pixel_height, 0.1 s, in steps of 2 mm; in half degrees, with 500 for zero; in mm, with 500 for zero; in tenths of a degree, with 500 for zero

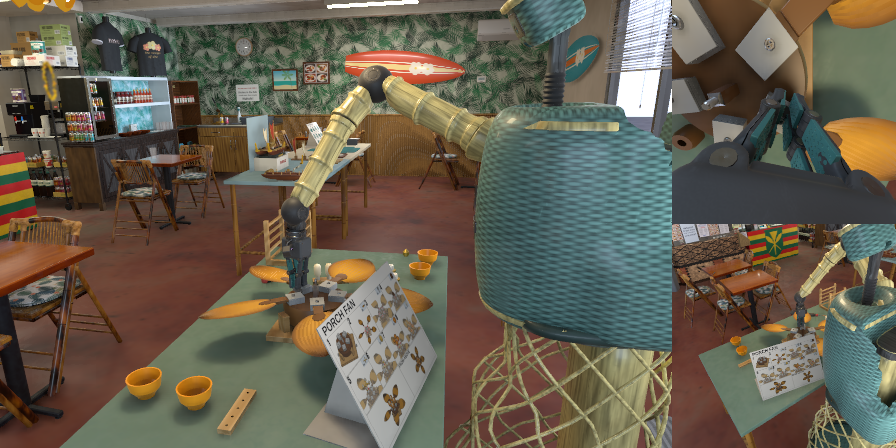R -131 597 1434, 0 100 -1, -81 1 59, 9. Base. Camera 1491, -1 27 96, 100 2 0

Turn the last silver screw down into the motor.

R296280446501555499491 B500500500
